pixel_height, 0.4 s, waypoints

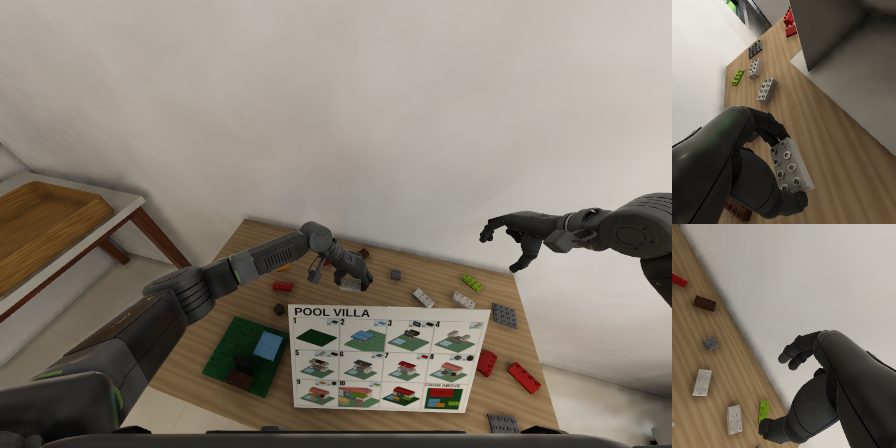R 370 413 298, 0 100 0, -26 -1 97, 69, tips 15 5 125, 24 89 126, 6 89 125, -10 40 66, -22 39 59. L 47 638 337, 0 100 0, -99 0 16, 58, tips 15 -9 125, 23 -82 125, 6 -82 125, -10 -42 57, -22 -40 52. Base. Head 0 47. Camera 724, 0 73 68, 100 0 0

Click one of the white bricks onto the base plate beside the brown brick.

R500250311500498500501t500501500i500500500m500501500r500501499l500500499 L347273157499490500485t500479498i499511499m499511498r500500499l500499499 B500500500
